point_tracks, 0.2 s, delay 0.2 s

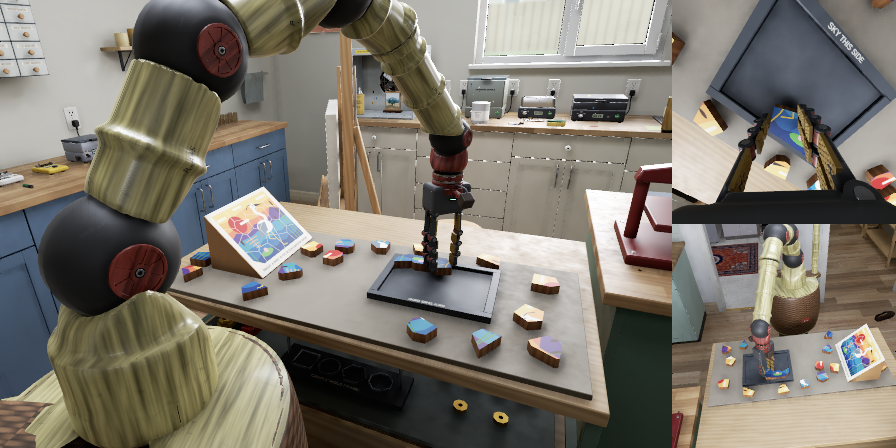R 242 78 968, 3 93 37, -96 14 -26, 45. Base. Camera 1359, -3 -92 -38
0: (444.4, 207.9, 0.923)
1: (453.5, 255.1, 0.976)
2: (428.4, 259.6, 0.959)
base: (0.000, 0.000, 0.000)

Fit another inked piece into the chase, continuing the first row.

0: (444.4, 207.9, 0.923)
1: (456.5, 254.5, 0.978)
2: (425.4, 260.2, 0.958)
